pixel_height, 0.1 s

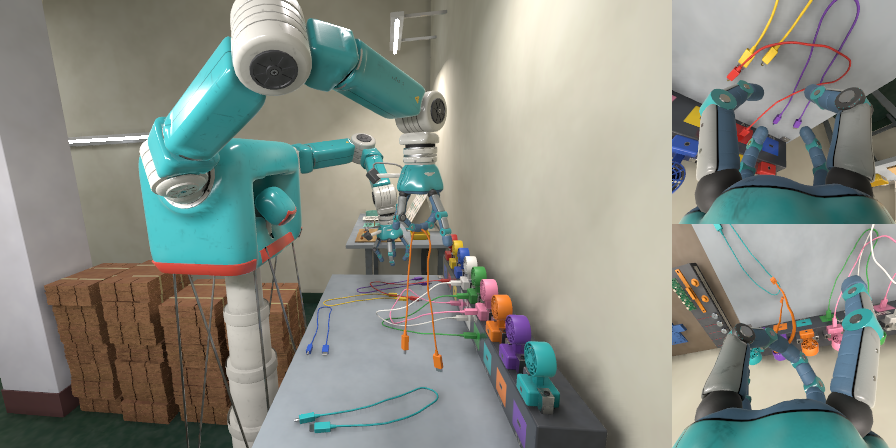R 149 147 627, -1 100 1, 91 1 41, 0, tips 0 -3 109, 75 0 122, 0 4 109, -75 0 122. L 176 342 1103, 13 99 8, -97 11 23, 60, tips 0 37 123, 36 0 123, 0 -37 124, -36 0 123. Base. Camera 465, -1 19 98, 100 5 0

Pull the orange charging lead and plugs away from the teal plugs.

R416242292500509500500t500519478i500500500m500472464r500500499 L392257123500500500501t500500500i500500500m500500500r501500499 B500500500
